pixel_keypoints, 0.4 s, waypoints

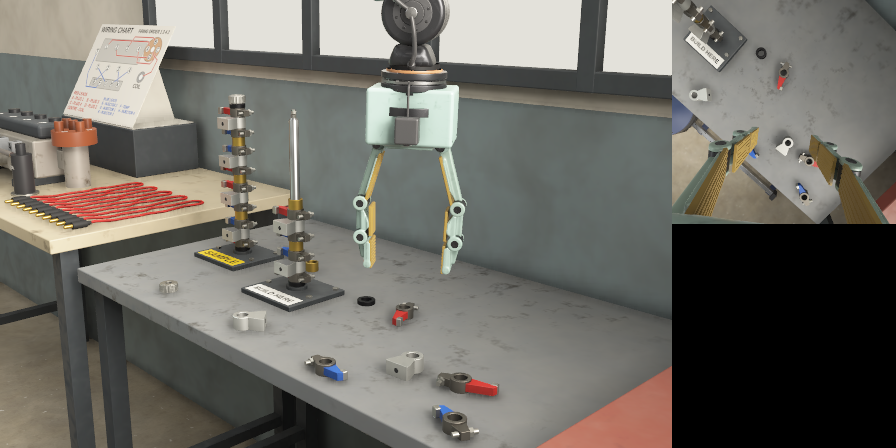R 104 43 1192, -1 96 27, 97 7 -21, 99. Camera 1227, -1 -97 -26

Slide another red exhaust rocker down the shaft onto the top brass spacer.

R634542423591657440674684406
